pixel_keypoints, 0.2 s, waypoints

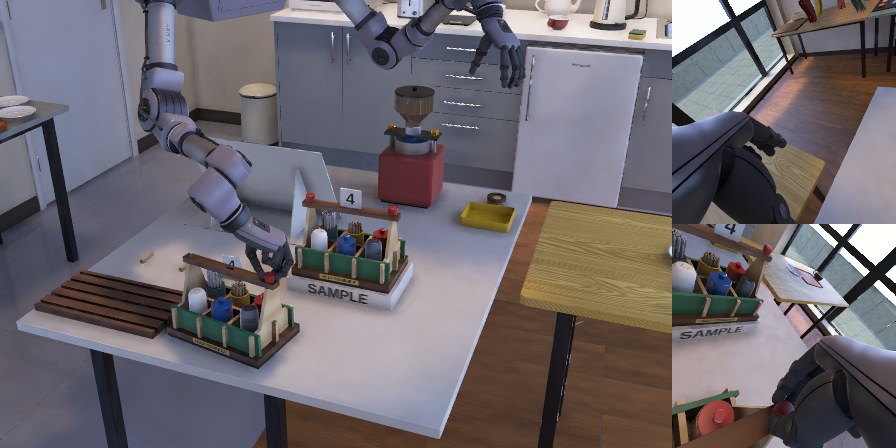R -140 102 1556, 1 91 42, 99 -7 13, 12, tips 15 34 124, 21 58 124, 5 63 125, -12 43 55, -28 40 51. L 376 -361 1824, -17 90 39, -59 -41 70, 96, tips 15 12 123, 26 -105 124, 5 -106 125, -16 -106 122, -40 -102 103. Base. Camera 966, -1 -90 -44

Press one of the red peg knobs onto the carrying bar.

R429496502427575503437573502t504528488i499488495m500484493r500499501l500499501 L664205500 B500500500
